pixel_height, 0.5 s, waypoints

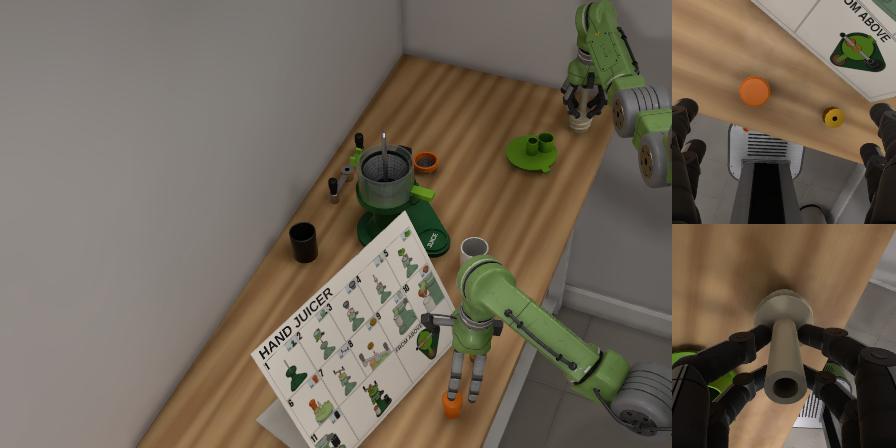R 473 1495 1698, 0 100 0, 100 0 -10, 18, tips 19 -16 146, 18 18 146, -18 15 147, -18 -15 147. L 119 1427 960, -11 99 11, 11 -10 99, 126, tips 18 74 147, 18 -74 147, -18 -74 147, -18 74 147. Base. Camera 1572, -6 74 67, 100 8 0

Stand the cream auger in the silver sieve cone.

R582107077500500500482t500511496i500486495m500484494r500516494 L462357145500500500500 B500500500
